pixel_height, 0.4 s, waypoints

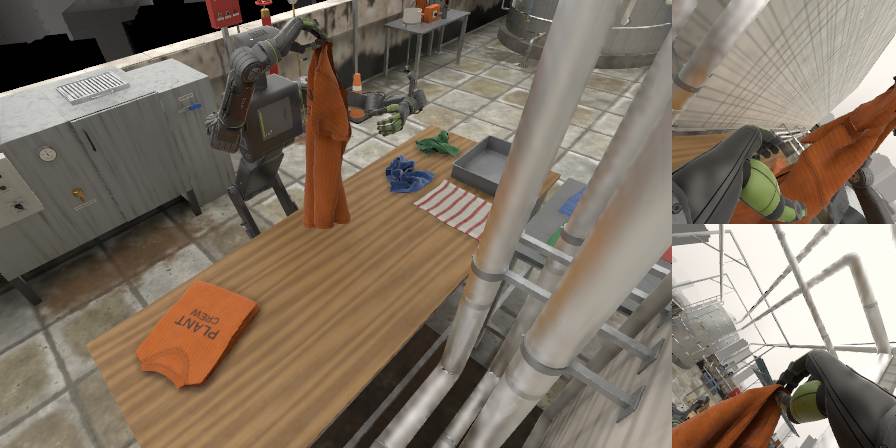R -59 333 1084, 85 40 35, 20 -84 50, 0, tips 16 45 122, 22 61 126, 4 60 125, -13 54 121, -28 56 109. L 119 627 1198, -97 10 -24, -24 6 97, 79, tips 15 0 124, 21 -93 125, 4 -94 125, -13 -94 122, -27 -91 108. Base. Camera 1113, -3 68 73, 100 4 0

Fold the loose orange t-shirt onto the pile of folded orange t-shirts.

R318041781500483500500t503522489i499483493m500491496r500501500l500500500 L377116490499511500501t500499500i500499500m500500500r500499500l499496498 B500500500
